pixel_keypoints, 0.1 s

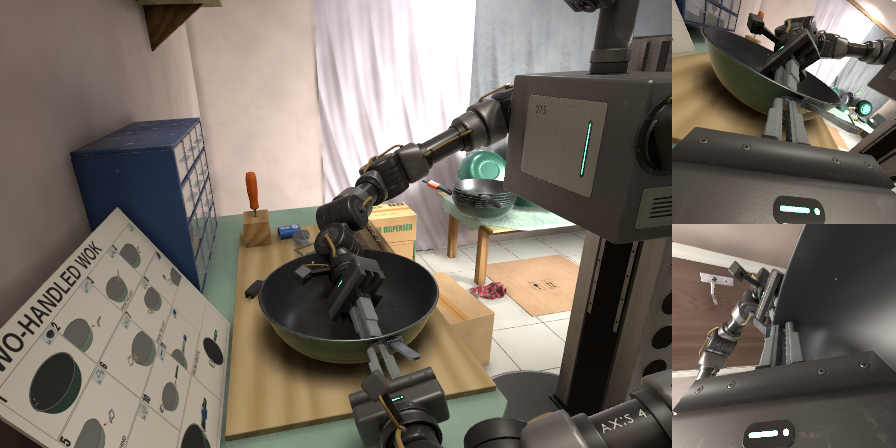R 52 169 624, 22 60 -77, -43 77 47, 7. L 63 192 601, -16 -36 92, 95 -31 4, 7. Base. Camera 475, -5 -93 -36

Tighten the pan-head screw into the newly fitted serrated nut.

R515582498535659498534672498 L567792501547691501535698501 B500500500
